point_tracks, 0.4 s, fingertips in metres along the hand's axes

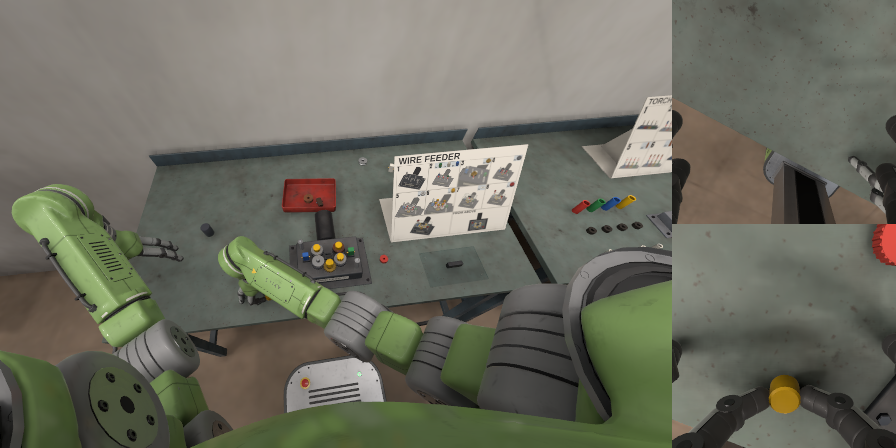R -218 208 822, 0 53 85, 80 -52 32, 126, tips 18 -74 147, 18 72 147, -18 17 144, -18 -17 144. L -472 112 660, 0 53 85, 80 -51 32, 126, tips 18 74 147, 18 -74 147, -18 -74 147, -18 74 147. Base. Head -8 58. Camera 825, 0 -53 -85
0: (254.6, 276.3, 0.720)
1: (243.4, 304.5, 0.799)
2: (284.9, 276.5, 0.845)
3 thumb: (0.018, -0.074, 0.147)
4 index: (0.018, 0.072, 0.147)
5 middle: (-0.018, 0.017, 0.144)
6 ring: (-0.018, -0.017, 0.144)
10: (111.1, 246.0, 0.558)
11: (174.6, 251.9, 0.683)
12: (114.4, 285.2, 0.636)
13 thumb: (0.018, 0.074, 0.147)
14 index: (0.018, -0.074, 0.147)
15 middle: (-0.018, -0.074, 0.147)
16 ring: (-0.018, 0.074, 0.147)
base: (0.000, 0.000, 0.000)
head: (-0.141, 1.012)

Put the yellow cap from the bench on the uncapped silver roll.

3 thumb: (0.018, -0.075, 0.146)
5 middle: (-0.018, -0.002, 0.136)
6 ring: (-0.018, 0.001, 0.136)
10: (111.1, 246.1, 0.558)
11: (174.6, 251.9, 0.683)
12: (114.4, 285.2, 0.636)
head: (-0.143, 1.009)
